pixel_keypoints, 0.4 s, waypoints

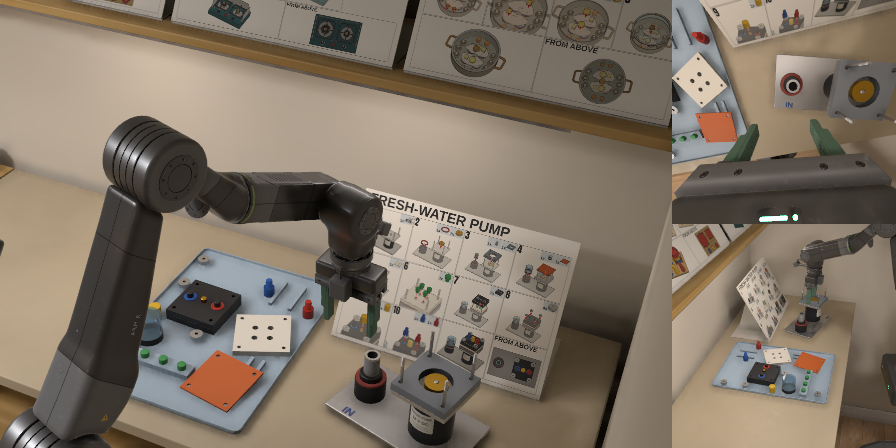R 24 162 1573, -1 81 59, 86 31 -41, 73. Base. Camera 1219, 4 -83 -56

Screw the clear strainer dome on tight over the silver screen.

R450547535428619529472639537
